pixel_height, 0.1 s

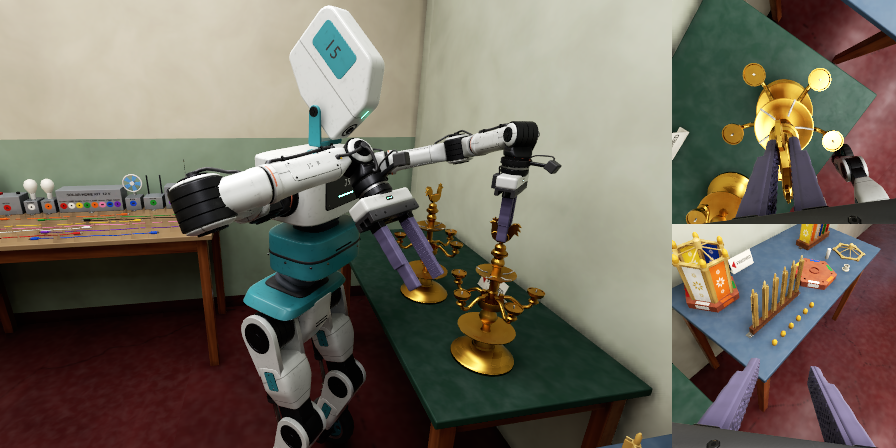R 162 316 609, 48 71 -52, -74 0 -67, 59. L 442 361 932, 0 100 0, -60 0 -80, 13. Base. Camera 741, 1 34 94, 100 -2 0

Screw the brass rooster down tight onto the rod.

R423275425 L502234381500549500540
